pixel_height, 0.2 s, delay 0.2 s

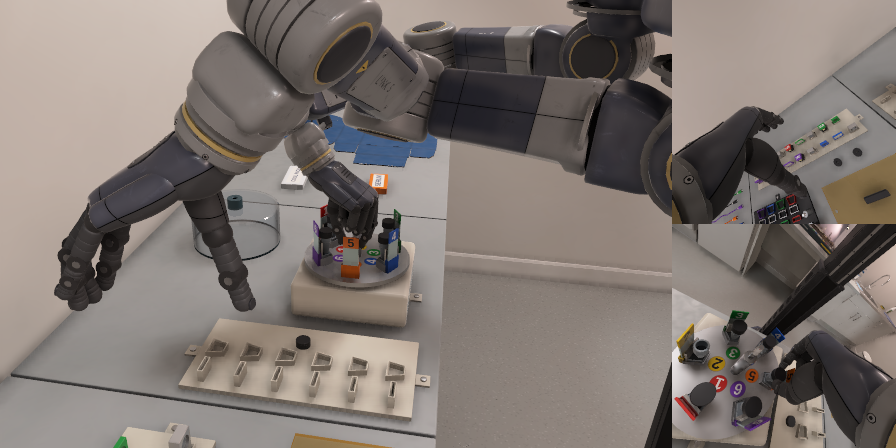R 35 469 891, 0 100 0, 94 -1 -35, 10, tips 15 28 124, 15 61 126, 7 45 63, -10 43 56, -22 42 50. L -126 253 396, 0 100 0, 98 0 -18, 96, tips 15 12 123, 21 -106 124, 4 -106 125, -13 -107 122, -28 -104 102. Base. Camera 612, 1 44 90, 100 -1 0

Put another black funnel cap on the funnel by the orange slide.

R353238142500500500490t502513496i502487496m500500500r500500500l501500500 L168287359500500500500 B500500500
